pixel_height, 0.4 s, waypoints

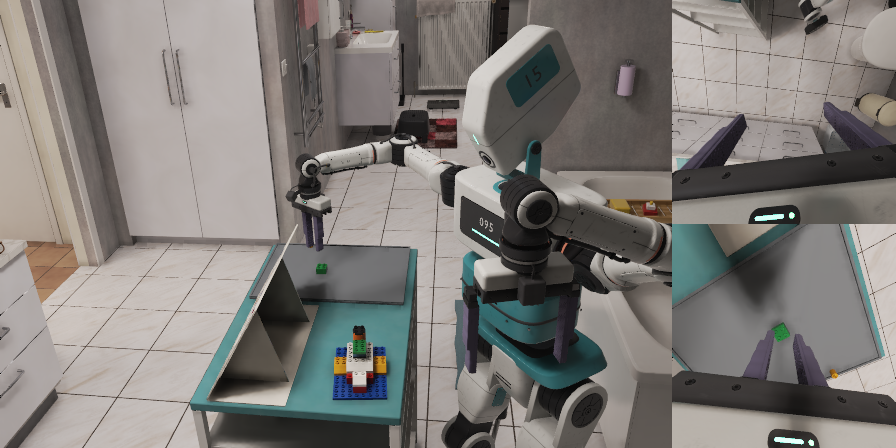R -117 907 1726, 1 100 -1, -71 1 71, 32. L 239 617 775, 0 100 0, 99 0 10, 128. Base. Camera 1016, -2 44 90, 100 6 0

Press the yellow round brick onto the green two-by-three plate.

R309232074501499501500 L515356399500500500500 B500500500
